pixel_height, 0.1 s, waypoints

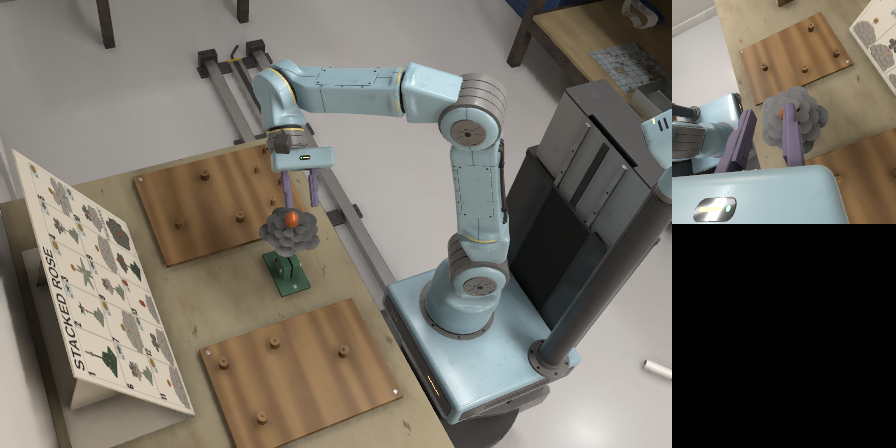R 37 975 793, 16 55 -82, -98 0 -20, 32. Camera 1166, 9 79 61, 99 -11 0

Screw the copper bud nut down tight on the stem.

R294199195512459505500
